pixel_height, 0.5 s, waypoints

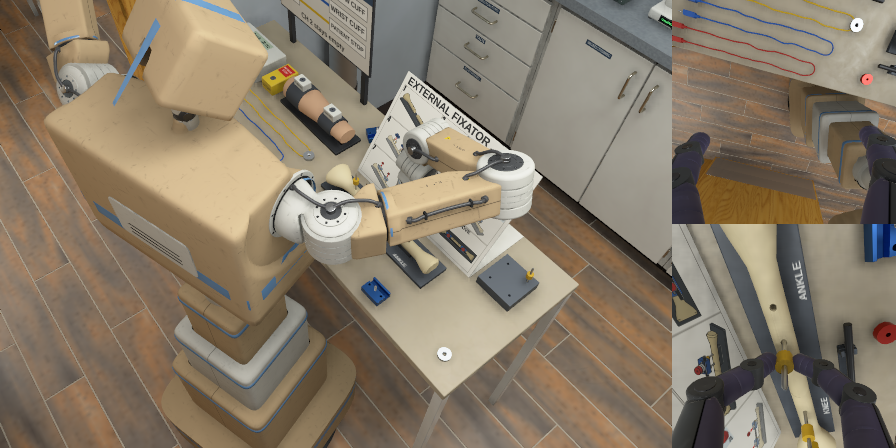R 147 1121 796, -6 99 12, -94 -2 -35, 11, tips 0 -13 146, 0 14 146. L -310 889 1072, 0 100 0, 82 0 -57, 126, tips 0 75 146, 0 -74 147. Base. Camera 1215, 0 82 57, 100 0 0

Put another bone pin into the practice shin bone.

R398221086500500500489t500512495i500483493 L200063326500500500500
